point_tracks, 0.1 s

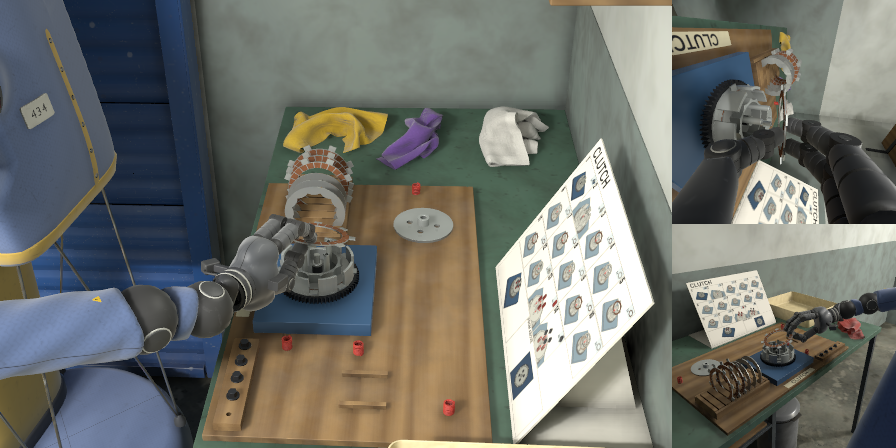R -58 30 1505, 45 -32 83, 6 -92 -39, 0, tips 0 -10 176, 15 10 178, -15 10 178. Base. Camera 1805, -3 -83 -56
0: (258.8, 269.9, 1.405)
1: (297.9, 247.9, 1.509)
2: (298.4, 236.4, 1.501)
3: (0.000, -0.010, 0.176)
4: (0.015, 0.010, 0.178)
5: (-0.015, 0.010, 0.178)
base: (0.000, 0.000, 0.000)

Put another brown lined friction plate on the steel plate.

0: (259.5, 278.6, 1.411)
1: (298.5, 255.3, 1.514)
2: (299.0, 244.0, 1.506)
3: (0.000, 0.007, 0.167)
4: (0.015, -0.005, 0.170)
5: (-0.015, -0.004, 0.172)
